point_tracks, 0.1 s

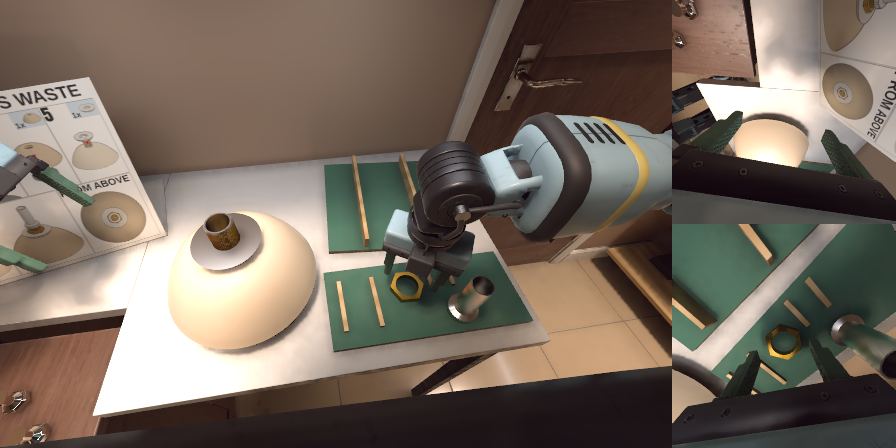R 127 85 471, 0 62 79, 91 32 -25, 68. L -410 8 418, 37 57 73, 3 -80 61, 110. Base. Head -6 52. Camera 481, 0 -62 -78
0: (429.9, 231.4, 0.376)
1: (385.5, 264.5, 0.482)
2: (437.4, 283.8, 0.459)
10: (-52.5, 171.3, 0.330)
11: (83.8, 196.0, 0.457)
12: (28.9, 267.2, 0.378)
base: (0.000, 0.000, 0.000)
head: (-0.103, 0.901)

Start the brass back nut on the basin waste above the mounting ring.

0: (428.7, 234.1, 0.381)
1: (385.1, 266.2, 0.486)
2: (436.4, 285.5, 0.464)
10: (-52.6, 171.2, 0.330)
11: (83.8, 196.0, 0.457)
12: (28.9, 267.2, 0.378)
head: (-0.105, 0.898)
